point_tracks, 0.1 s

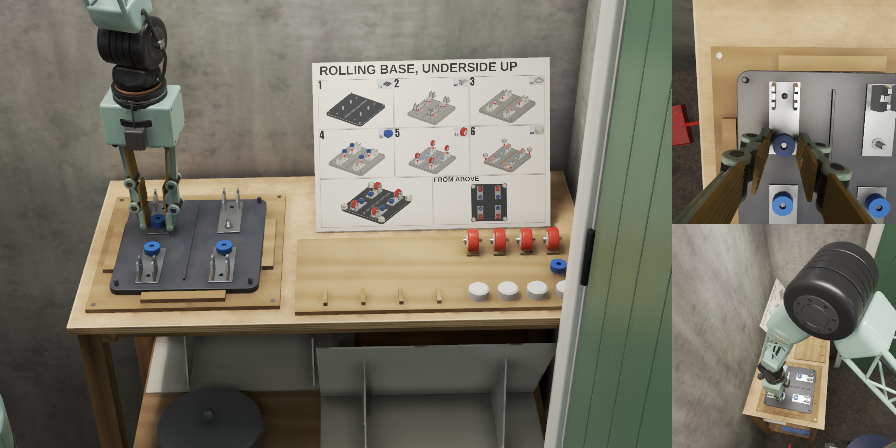R -316 -17 1918, 2 81 58, 99 5 -11, 35. Base. Camera 1145, -2 -81 -58
0: (148.3, 155.6, 1.848)
1: (141.6, 212.5, 1.921)
2: (171.6, 214.1, 1.915)
base: (0.000, 0.000, 0.000)

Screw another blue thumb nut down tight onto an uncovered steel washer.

0: (148.2, 155.6, 1.848)
1: (141.0, 215.5, 1.913)
2: (171.9, 210.9, 1.923)
